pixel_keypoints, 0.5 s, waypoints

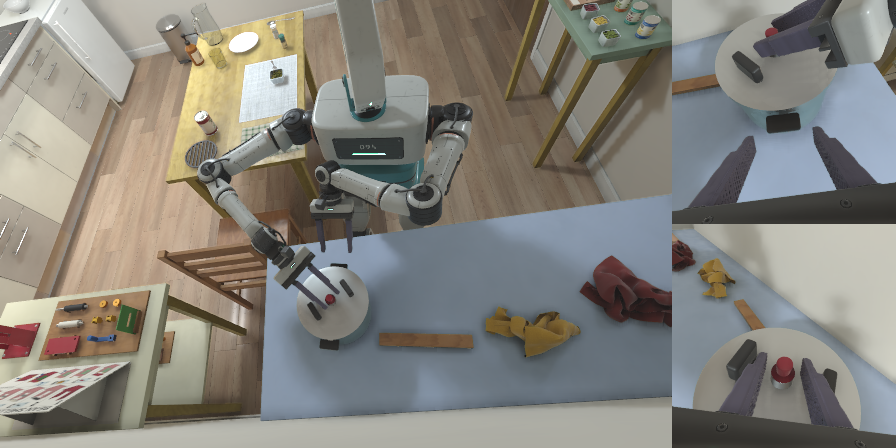R -20 223 1003, 73 67 13, -64 73 -24, 46. L 2 78 1093, 10 88 46, -98 0 21, 78. Base. Camera 1161, -19 -46 -87

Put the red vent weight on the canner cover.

R446546452484574453469601452 L496485500
